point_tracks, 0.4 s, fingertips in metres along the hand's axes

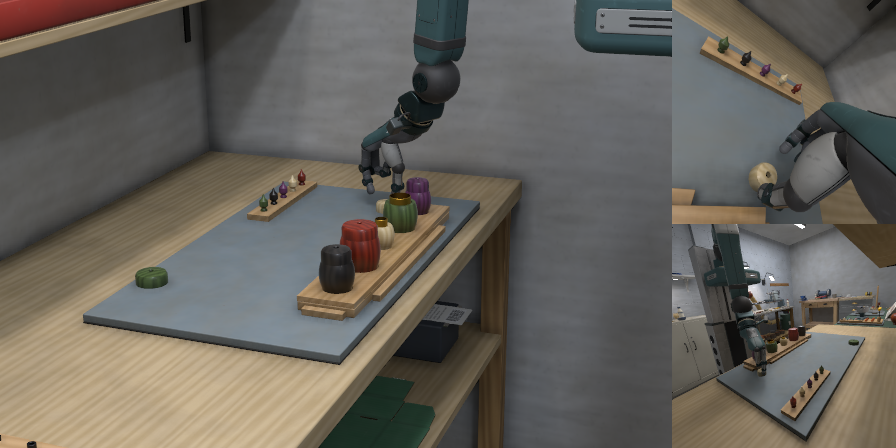R 80 -58 1923, 2 94 33, -65 -24 73, 28, tips 15 17 124, 15 77 125, 6 44 74. Base. Camera 623, -2 -95 -33
0: (380.7, 121.2, 1.883)
1: (390.9, 192.4, 1.905)
2: (372.1, 186.4, 1.940)
3 thumb: (0.015, 0.017, 0.124)
4 index: (0.015, 0.077, 0.125)
5 middle: (0.006, 0.044, 0.074)
base: (0.000, 0.000, 0.000)

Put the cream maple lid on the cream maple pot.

0: (378.6, 125.9, 1.890)
1: (387.7, 196.4, 1.914)
2: (370.9, 191.0, 1.945)
3 thumb: (0.015, 0.020, 0.124)
4 index: (0.015, 0.073, 0.125)
5 middle: (0.005, 0.044, 0.074)
base: (0.000, 0.000, 0.001)
